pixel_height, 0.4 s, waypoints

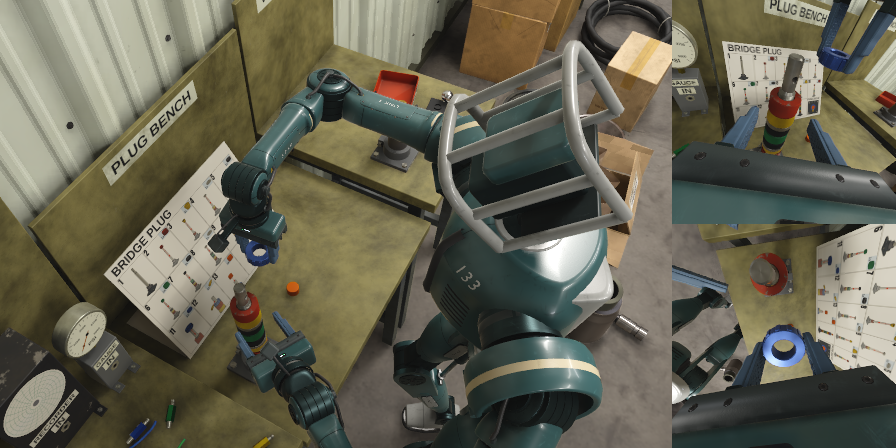R -159 959 624, 0 100 2, -92 -1 39, 51. L -156 1022 490, -51 31 80, 85 0 53, 68. Base. Camera 1299, -1 81 58, 100 1 0

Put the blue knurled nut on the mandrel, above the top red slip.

R241260374499482499492 L259328277 B500500500
